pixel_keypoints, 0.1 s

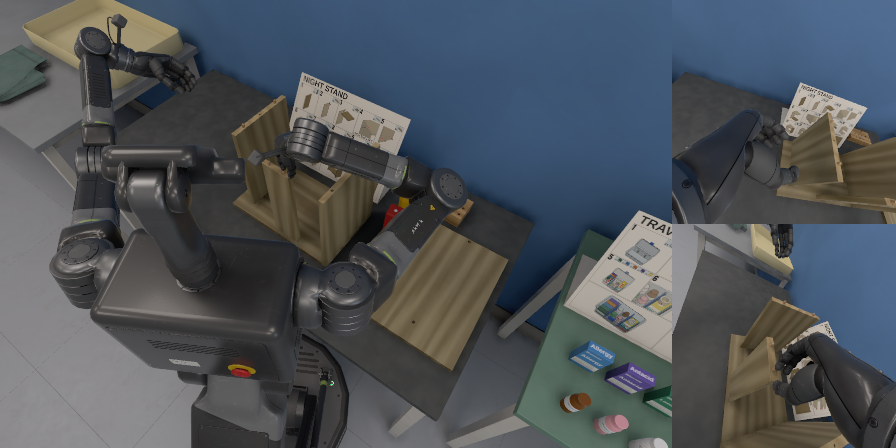R -117 -135 947, -4 52 85, -40 -79 47, 15, tips 15 32 124, 24 61 125, 6 62 125, -10 41 65, -21 39 59. L -411 -378 1050, 72 63 27, -27 63 -73, 44, tips 15 -17 124, 21 -77 126, 4 -76 125, -13 -77 122, -28 -79 109. Base. Camera 1050, 0 -56 -83

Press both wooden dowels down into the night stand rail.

R444356495451418494448407492t500500500i500498500m500500500r500500499l500500499 L313244500344300500356287500t500500500i501500500m500500500r500499500l500500500 B500500500
